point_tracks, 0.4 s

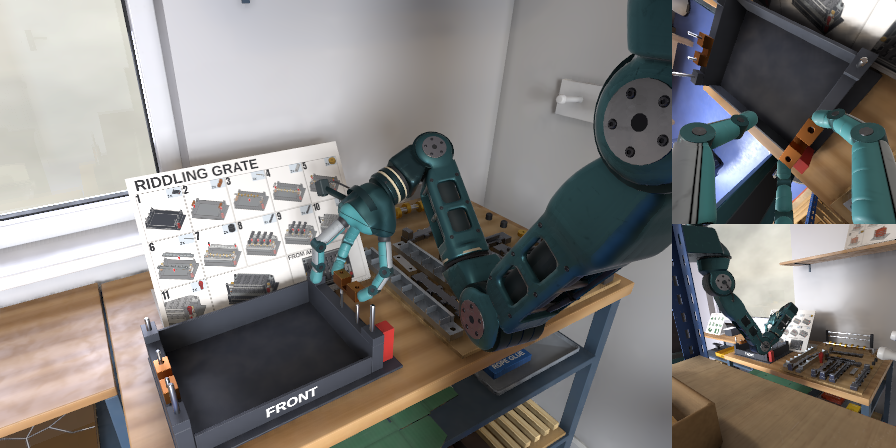R 6 87 739, -39 90 21, 77 19 61, 74, tips 0 -44 152, 40 23 152, -40 23 152. Base. Camera 562, -1 -89 -46
0: (368.6, 209.9, 0.713)
1: (315.5, 273.4, 0.710)
2: (360.2, 280.3, 0.767)
3: (0.000, -0.044, 0.152)
4: (0.040, 0.023, 0.152)
5: (-0.040, 0.023, 0.152)
base: (0.000, 0.000, 0.000)

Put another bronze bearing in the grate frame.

0: (368.6, 215.1, 0.718)
1: (319.8, 278.9, 0.719)
2: (357.0, 284.2, 0.767)
4: (0.005, 0.003, 0.138)
5: (-0.005, 0.003, 0.139)
